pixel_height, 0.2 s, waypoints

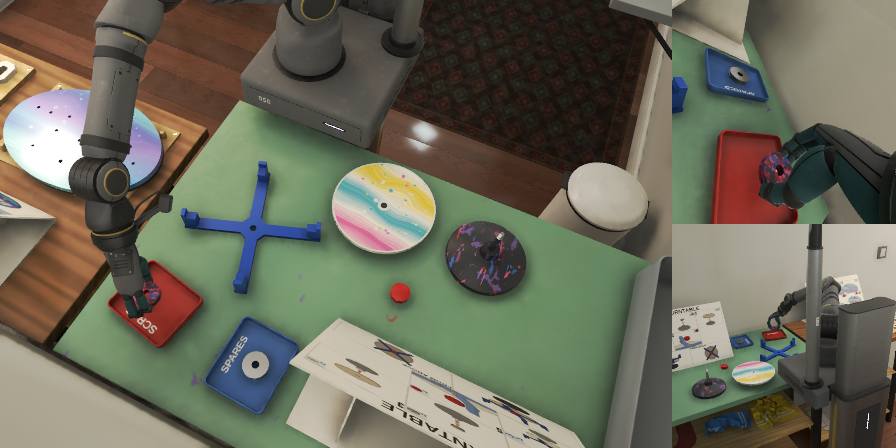R -293 796 291, 1 100 0, 13 0 -99, 36, tips 15 14 104, 17 63 105, 3 62 105. Base. Camera 851, 3 88 47, 100 -3 0

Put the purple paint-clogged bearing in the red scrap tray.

R152300025500500500485t502527492i499482495m501491498 B500500500
